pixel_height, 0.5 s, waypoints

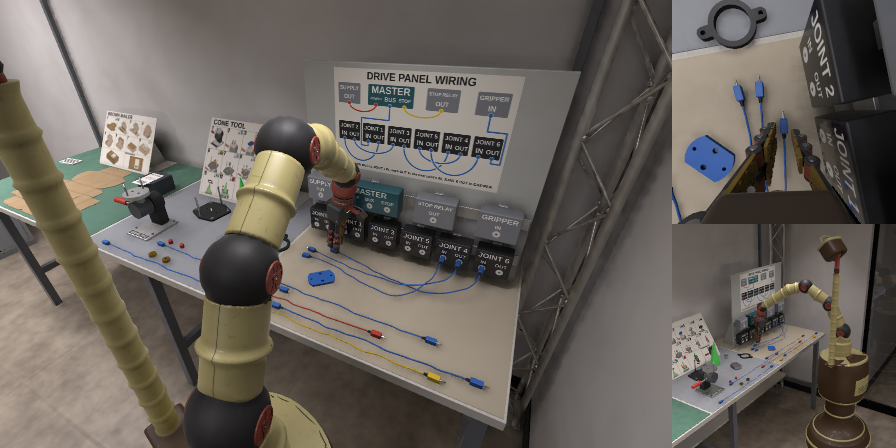R -15 683 963, -12 98 16, 61 -6 79, 24. Base. Camera 736, -1 54 84, 100 3 0

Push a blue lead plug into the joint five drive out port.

R337247026500500500500 B500500500
